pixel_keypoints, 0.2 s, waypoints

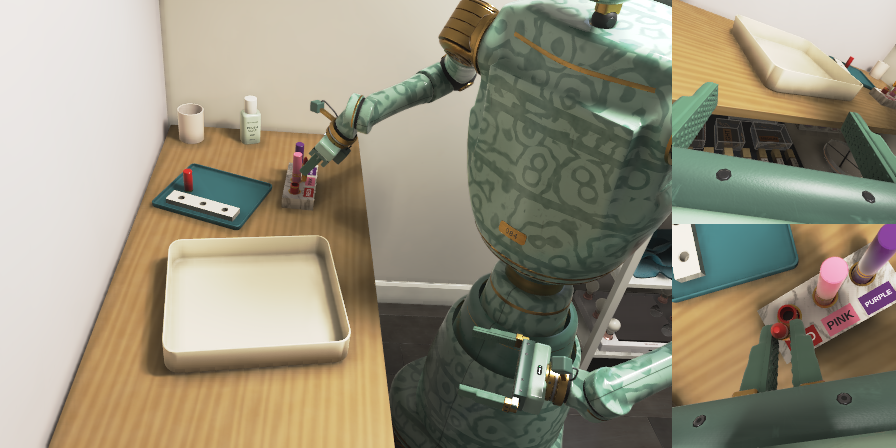R -68 -134 1514, -59 51 63, 36 -53 77, 12. L 233 233 1079, -94 -21 26, 33 -68 65, 110. Camera 904, 9 -80 -59

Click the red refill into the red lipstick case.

R502373502471422504474414500 L707731500
